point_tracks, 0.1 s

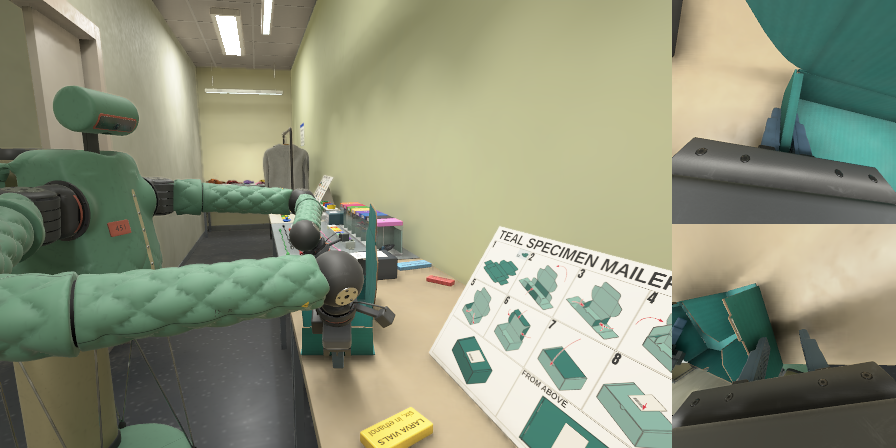R 4 246 719, 2 77 64, -1 64 -77, 42. L 42 193 1067, 62 77 13, 0 16 -99, 11. Base. Camera 404, -1 -98 -17
0: (336.1, 311.3, 0.642)
1: (337.4, 335.4, 0.743)
2: (337.1, 364.2, 0.695)
10: (323.5, 258.4, 1.052)
11: (349.7, 291.9, 1.052)
12: (349.3, 288.2, 1.082)
base: (0.000, 0.000, 0.000)

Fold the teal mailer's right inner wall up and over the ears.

0: (336.1, 304.5, 0.661)
1: (337.3, 328.7, 0.761)
2: (337.1, 356.6, 0.714)
10: (323.7, 264.4, 1.051)
11: (351.1, 296.6, 1.054)
12: (350.5, 292.9, 1.083)
